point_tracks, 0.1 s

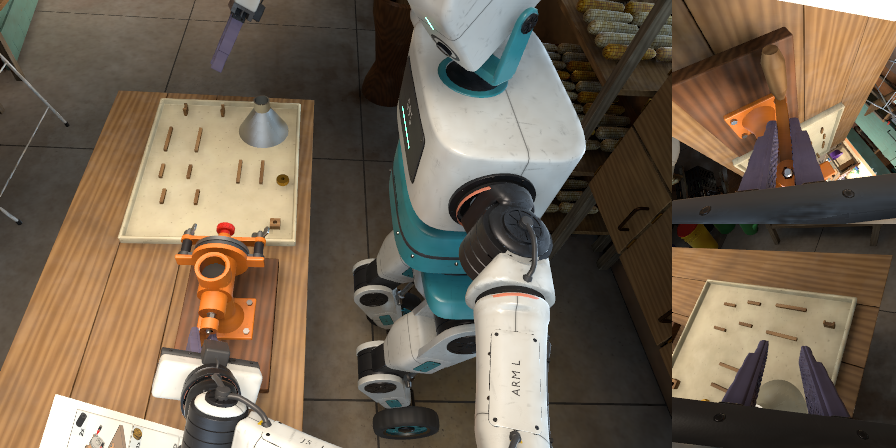R -270 -367 1081, -48 81 33, -23 -49 84, 39. L -211 180 747, -32 -14 94, -90 -25 -35, 15. Base. Camera 835, 6 -59 -80
0: (238.3, 11.5, 1.040)
1: (216.9, 64.7, 1.056)
2: (216.3, 59.5, 1.106)
10: (206.2, 370.2, 0.635)
11: (189.9, 335.3, 0.741)
12: (212.4, 339.1, 0.753)
base: (0.000, 0.000, 0.000)

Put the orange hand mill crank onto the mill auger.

0: (238.3, 11.5, 1.041)
1: (217.0, 64.7, 1.056)
2: (216.4, 59.5, 1.106)
10: (206.9, 363.6, 0.640)
11: (196.2, 331.3, 0.750)
12: (208.8, 333.4, 0.756)
